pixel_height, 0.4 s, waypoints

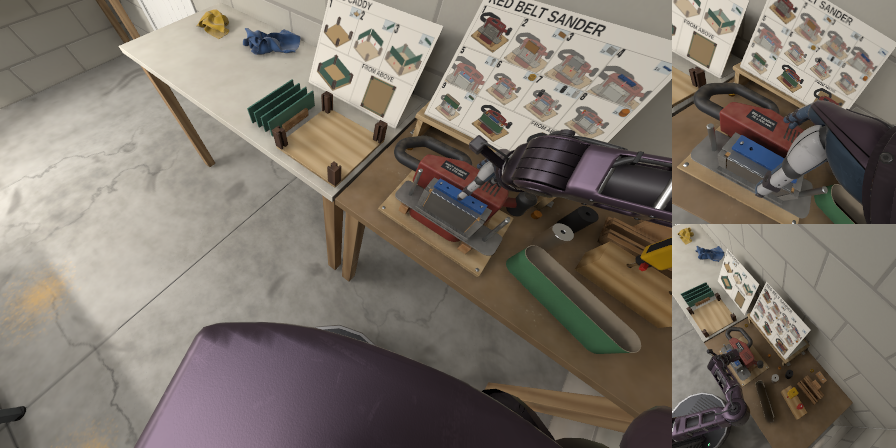R 278 410 325, -23 96 17, 65 2 76, 81, tips 12 -10 103, 19 89 104, 5 88 106, -8 33 56, -18 33 50. Base. Head 19 61. Camera 627, 0 88 48, 100 0 0

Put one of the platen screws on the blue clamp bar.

R472180217t501500500i501500500m500502500r500500500l500500500 B502492503
